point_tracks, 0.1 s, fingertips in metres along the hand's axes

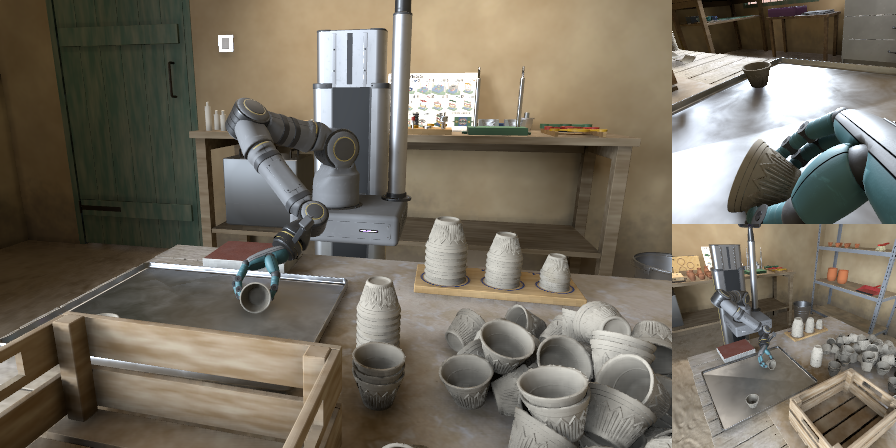R -152 135 883, 2 81 -58, -100 0 -3, 39, tips 13 12 104, 18 65 105, 3 62 105. Base. Camera 379, 0 -97 -25
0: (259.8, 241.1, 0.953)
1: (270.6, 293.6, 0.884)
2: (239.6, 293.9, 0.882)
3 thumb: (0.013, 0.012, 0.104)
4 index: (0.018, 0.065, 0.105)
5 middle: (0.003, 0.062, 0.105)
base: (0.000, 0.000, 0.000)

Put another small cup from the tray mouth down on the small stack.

0: (261.7, 222.1, 0.940)
1: (269.3, 274.6, 0.873)
2: (245.9, 274.7, 0.871)
3 thumb: (0.014, 0.026, 0.102)
4 index: (0.017, 0.055, 0.104)
5 middle: (0.003, 0.055, 0.104)
